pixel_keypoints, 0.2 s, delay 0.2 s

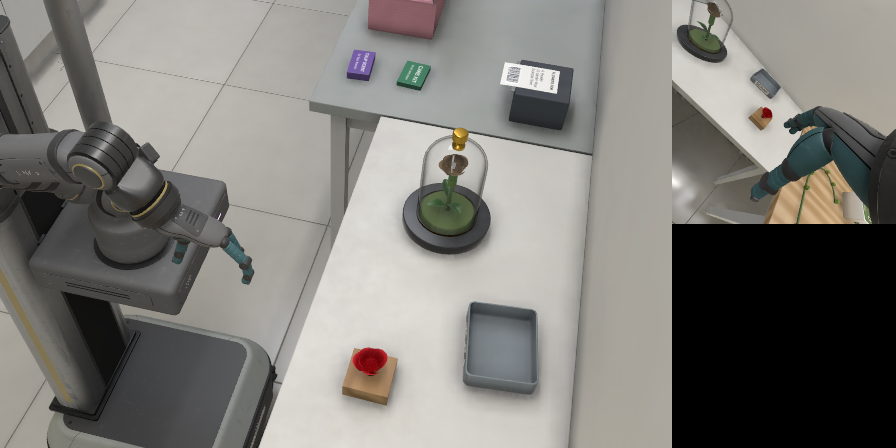R -166 55 1011, 0 66 75, 97 18 -16, 81, tips 13 -10 103, 18 89 104, 3 90 105. Base. Camera 1890, 1 -66 -75

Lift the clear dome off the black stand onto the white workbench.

R365468501341548501412569500 B593550499
